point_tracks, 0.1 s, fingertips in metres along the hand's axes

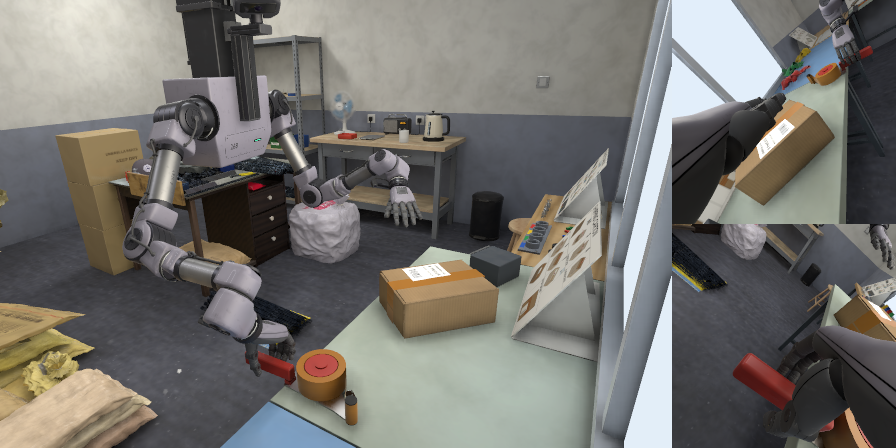R -159 315 925, 4 94 35, 48 -32 81, 42, tips 15 18 125, 23 76 125, 5 75 125, -13 76 122, -34 76 109. L 200 12 1316, 3 100 8, 1 -8 100, 29, tips 55 -104 75, 30 -143 97, 5 -153 102, -20 -144 98, -45 -123 84. Base. Camera 646, -3 -94 -35
0: (260.1, 316.2, 0.884)
1: (256.7, 369.6, 0.900)
2: (273.7, 353.3, 0.951)
3 thumb: (0.015, 0.018, 0.125)
4 index: (0.023, 0.076, 0.125)
5 middle: (0.005, 0.075, 0.125)
6 ring: (-0.013, 0.076, 0.122)
7 little: (-0.034, 0.076, 0.109)
10: (395.7, 189.6, 1.307)
11: (395.5, 226.1, 1.341)
12: (397.7, 227.4, 1.292)
13 thumb: (0.055, -0.104, 0.075)
14 index: (0.030, -0.143, 0.097)
15 middle: (0.005, -0.153, 0.102)
16 ring: (-0.020, -0.144, 0.098)
17 little: (-0.045, -0.123, 0.084)
base: (0.000, 0.000, 0.000)

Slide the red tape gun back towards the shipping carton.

0: (260.1, 316.1, 0.884)
1: (258.4, 368.0, 0.905)
2: (272.3, 354.6, 0.946)
3 thumb: (0.015, 0.025, 0.125)
4 index: (0.022, 0.069, 0.125)
5 middle: (0.005, 0.068, 0.125)
6 ring: (-0.012, 0.069, 0.122)
7 little: (-0.033, 0.069, 0.109)
16 ring: (-0.020, -0.145, 0.097)
17 little: (-0.044, -0.124, 0.084)
